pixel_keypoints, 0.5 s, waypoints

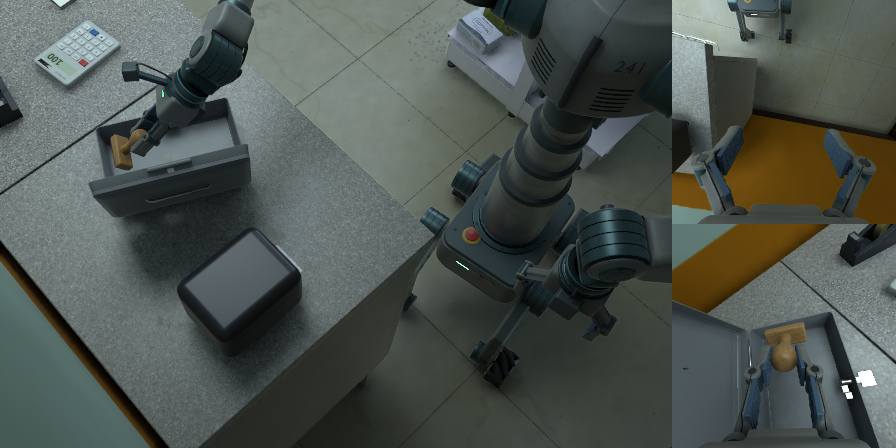R -336 -146 1261, -68 52 52, -17 -80 57, 29. L 298 117 996, -2 43 90, 80 55 -24, 96. Base. Camera 1199, 2 -43 -90

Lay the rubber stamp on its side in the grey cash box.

R350322517309387522310375510 B500500500
